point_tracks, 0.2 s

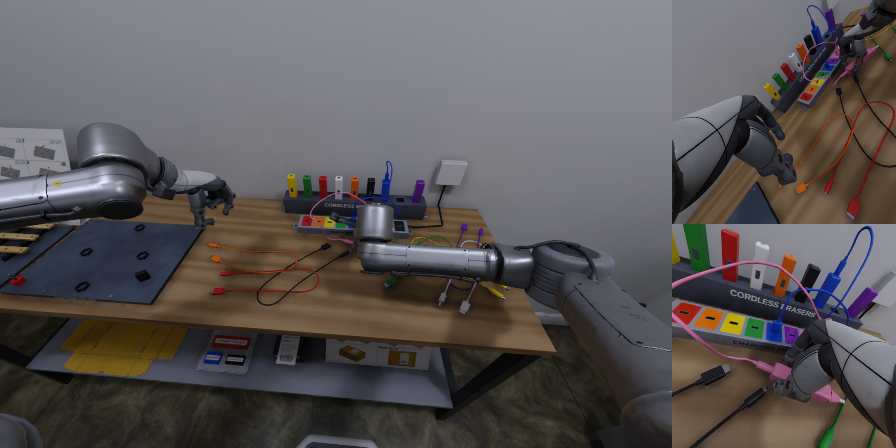R 66 57 735, -22 65 73, 41 -61 68, 9, tips 16 32 134, 17 67 135, 7 48 70, -11 44 62. L -278 -13 581, -1 74 67, -49 59 -65, 13, tips 16 -30 122, 18 -72 124, 7 -47 80, -10 -43 71. Base. Head 4 42. Camera 557, 0 -74 -67
0: (369.9, 215.0, 0.648)
1: (355.3, 245.2, 0.725)
2: (358.7, 238.8, 0.745)
3: (0.016, 0.032, 0.134)
4: (0.017, 0.067, 0.135)
5: (0.007, 0.048, 0.070)
6: (-0.011, 0.044, 0.062)
10: (199.2, 173.0, 0.500)
11: (212.1, 221.4, 0.570)
12: (223.3, 213.4, 0.591)
13: (0.016, -0.030, 0.122)
14: (0.018, -0.072, 0.124)
15: (0.007, -0.047, 0.080)
16: (-0.010, -0.043, 0.071)
base: (0.000, 0.000, 0.000)
head: (0.074, 0.737)

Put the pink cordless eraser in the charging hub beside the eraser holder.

0: (370.0, 214.6, 0.646)
1: (356.0, 244.0, 0.726)
2: (358.3, 239.5, 0.740)
3: (0.016, 0.045, 0.131)
4: (0.019, 0.056, 0.132)
5: (0.007, 0.049, 0.068)
6: (-0.011, 0.045, 0.061)
10: (199.1, 173.0, 0.500)
11: (212.0, 221.4, 0.570)
12: (223.3, 213.4, 0.592)
13: (0.016, -0.029, 0.123)
14: (0.017, -0.072, 0.124)
16: (-0.011, -0.043, 0.072)
head: (0.073, 0.737)
